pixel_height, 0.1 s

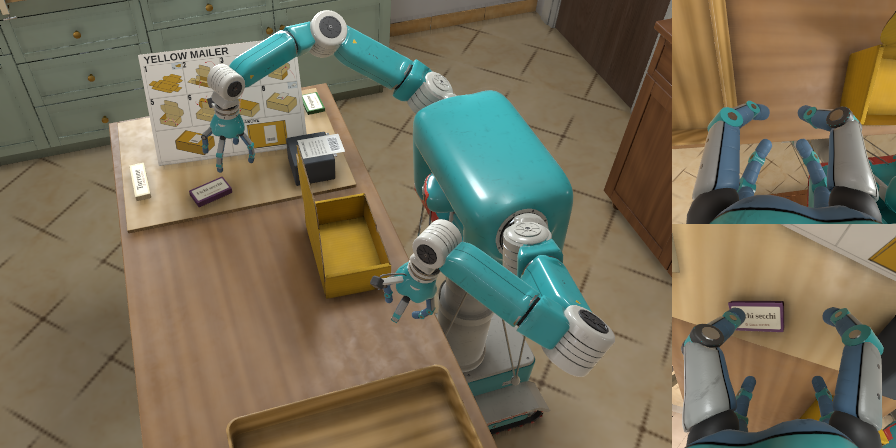R -300 1202 1361, -10 99 -7, 97 8 -23, 107, tips 0 -60 123, 60 0 123, 0 60 123, -60 0 123. L 114 1158 842, -23 97 7, -85 -24 46, 46, tips 0 29 123, 30 0 123, 0 -30 123, -29 0 123. Base. Camera 1329, -1 73 68, 100 2 0

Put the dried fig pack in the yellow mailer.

R220160112502499499501t500500500i500500500m500500500r500500500 L402305172500500500500t500500500i500500500m500500500r500500500
